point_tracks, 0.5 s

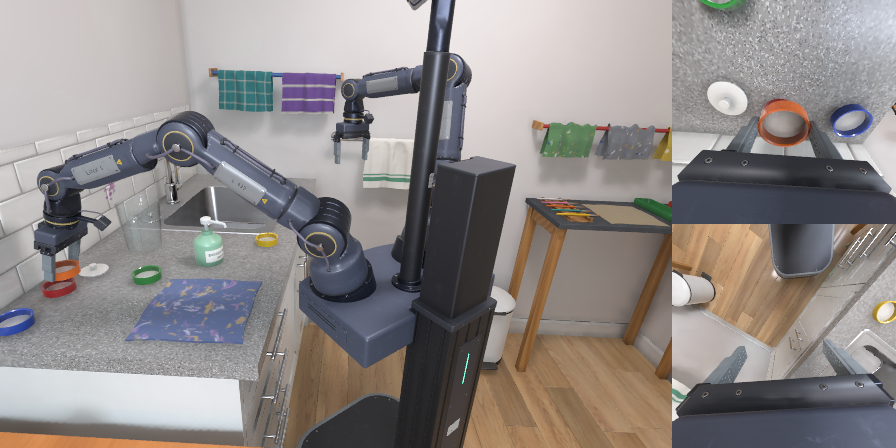R 53 -227 1303, -3 92 39, -80 21 -56, 110. L -655 104 902, -28 88 38, -4 39 -92, 69. Base. Camera 1451, 3 -92 -39
0: (352.0, 121.6, 1.257)
1: (364.6, 155.2, 1.340)
2: (335.4, 159.5, 1.267)
10: (61.5, 222.4, 0.857)
11: (47.3, 276.2, 0.861)
12: (73.7, 257.8, 0.943)
base: (0.000, 0.000, 0.000)

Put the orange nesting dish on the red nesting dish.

0: (352.2, 121.6, 1.257)
1: (364.7, 155.2, 1.340)
2: (335.5, 159.5, 1.267)
10: (53.8, 227.5, 0.870)
11: (40.3, 279.9, 0.876)
12: (65.8, 262.2, 0.955)
base: (0.000, 0.000, -0.001)
